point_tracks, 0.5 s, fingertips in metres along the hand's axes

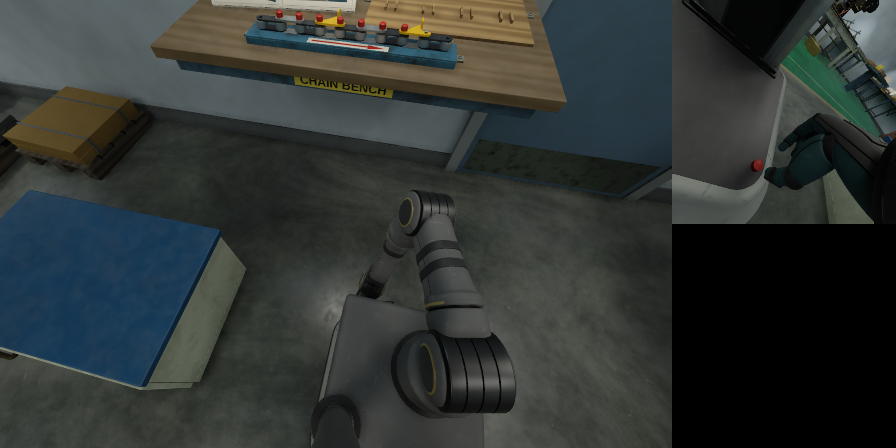R 57 348 876, 0 50 87, -54 73 -42, 16, tips 12 19 104, 13 60 106, 5 36 63. Base. Head 13 60. Camera 1231, 0 -50 -87
0: (354.9, 323.8, 0.772)
1: (355.4, 325.4, 0.883)
2: (349.7, 335.5, 0.868)
3 thumb: (0.012, 0.019, 0.104)
4 index: (0.013, 0.060, 0.106)
5 middle: (0.005, 0.036, 0.063)
base: (0.000, 0.000, 0.000)
head: (0.228, 1.047)

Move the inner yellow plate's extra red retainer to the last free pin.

0: (355.0, 324.8, 0.773)
1: (355.5, 326.3, 0.884)
2: (349.8, 336.2, 0.869)
4 index: (0.012, 0.060, 0.105)
